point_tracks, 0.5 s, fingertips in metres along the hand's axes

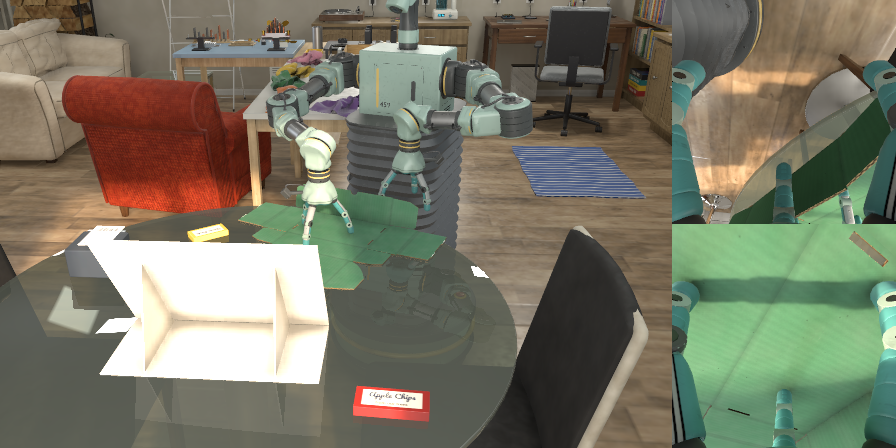R -42 18 1769, 2 91 41, 44 -37 81, 142, tips 0 -82 146, 72 42 146, -71 42 146. L 208 -74 1876, 1 91 42, 62 32 -72, 140, tips 0 78 146, 68 -39 147, -67 -39 146. Base. Camera 762, -2 -91 -41
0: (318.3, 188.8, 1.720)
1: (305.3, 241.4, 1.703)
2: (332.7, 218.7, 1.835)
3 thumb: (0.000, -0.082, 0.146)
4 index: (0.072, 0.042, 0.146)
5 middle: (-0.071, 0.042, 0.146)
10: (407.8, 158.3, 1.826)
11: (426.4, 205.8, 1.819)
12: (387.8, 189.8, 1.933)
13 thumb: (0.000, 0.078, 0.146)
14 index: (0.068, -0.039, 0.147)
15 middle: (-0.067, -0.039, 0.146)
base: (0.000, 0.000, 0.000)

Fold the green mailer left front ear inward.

0: (318.9, 194.3, 1.728)
1: (306.6, 246.1, 1.715)
2: (332.6, 224.2, 1.840)
3 thumb: (0.000, -0.081, 0.147)
4 index: (0.056, 0.035, 0.151)
5 middle: (-0.059, 0.033, 0.151)
10: (439.1, 172.3, 1.792)
11: (459.9, 220.0, 1.788)
12: (415.5, 204.4, 1.895)
14 index: (0.067, -0.039, 0.147)
15 middle: (-0.067, -0.040, 0.147)
